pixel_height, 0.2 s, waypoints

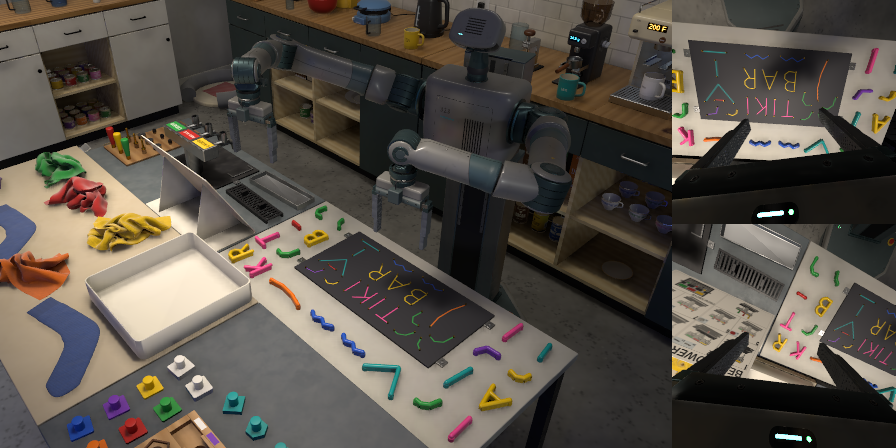R -258 852 1610, 0 100 0, 85 0 -53, 128. L 155 923 1273, 0 100 0, 81 0 -59, 128. Base. Camera 1171, -1 57 82, 100 1 0

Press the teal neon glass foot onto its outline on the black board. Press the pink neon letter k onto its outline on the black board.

R252153318500499500500 L398234247500500500500 B506512489
